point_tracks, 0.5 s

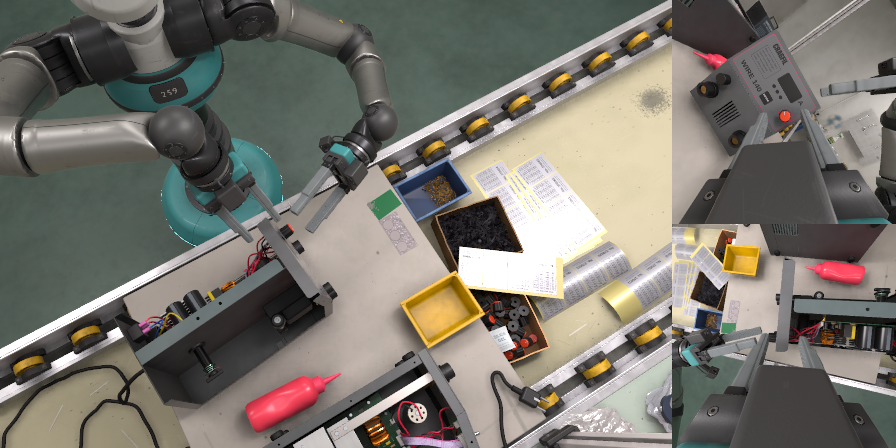R -122 1 893, 36 52 78, -80 60 -3, 44. L -54 -12 989, -59 77 -23, -40 -53 -75, 48. Camera 1179, 0 -34 -94
0: (220.0, 180.3, 0.800)
1: (275.0, 211.6, 0.894)
2: (242.9, 235.6, 0.892)
10: (344.4, 165.3, 1.016)
11: (295.7, 205.5, 0.963)
12: (312.6, 226.2, 1.015)

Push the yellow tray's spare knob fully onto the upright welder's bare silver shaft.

0: (210.3, 169.3, 0.779)
1: (267.6, 202.4, 0.873)
2: (234.7, 227.0, 0.871)
10: (355.4, 157.2, 1.016)
11: (307.3, 196.9, 0.963)
12: (323.6, 218.0, 1.015)
